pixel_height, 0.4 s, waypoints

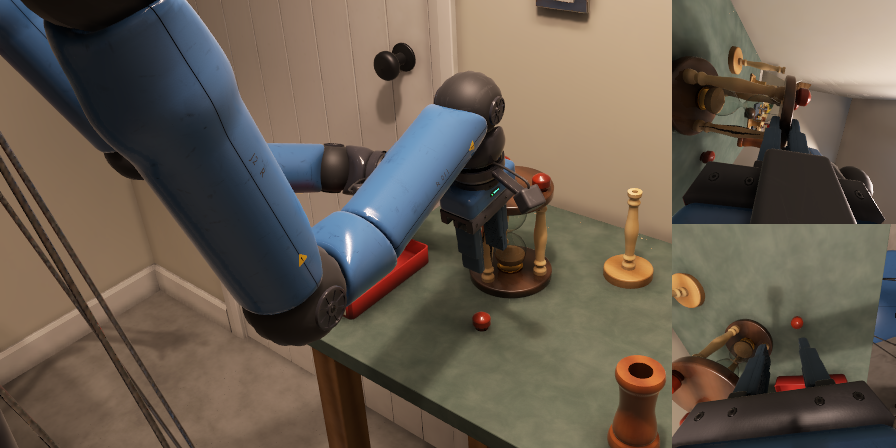R 124 596 870, 8 99 14, -70 15 -70, 40. L 126 572 1001, 90 0 -44, 0 -100 0, 13. Base. Camera 718, -6 52 85, 99 12 0

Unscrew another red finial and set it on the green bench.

R495201182508532498497 L471184146500500500487 B500500500
